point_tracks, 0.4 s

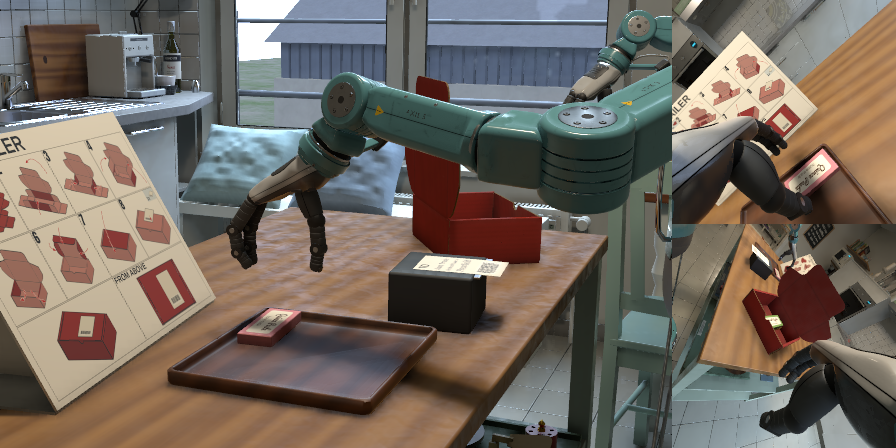R 478 -174 1895, -9 93 35, -87 10 -48, 55, tips 15 12 125, 21 81 126, 4 82 125. L -67 43 1222, 0 98 22, 95 7 -31, 73, tips 15 -3 124, 22 -91 125, 4 -90 125. Base. Camera 1253, 0 -98 -21
0: (593.1, 71.8, 1.852)
1: (596.4, 131.8, 1.913)
2: (567.3, 134.1, 1.877)
3: (0.015, 0.012, 0.125)
4: (0.021, 0.081, 0.126)
5: (0.004, 0.082, 0.125)
10: (279.9, 162.4, 1.196)
11: (316.3, 260.4, 1.208)
12: (247.0, 254.7, 1.236)
13: (0.015, -0.003, 0.124)
14: (0.022, -0.091, 0.125)
15: (0.004, -0.090, 0.125)
base: (0.000, 0.000, 0.000)

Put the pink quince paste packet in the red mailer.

0: (593.2, 71.8, 1.852)
1: (596.5, 131.8, 1.913)
2: (567.3, 134.0, 1.877)
4: (0.021, 0.082, 0.126)
10: (277.0, 208.0, 1.205)
11: (312.6, 305.0, 1.217)
12: (243.7, 298.1, 1.245)
14: (0.022, -0.090, 0.125)
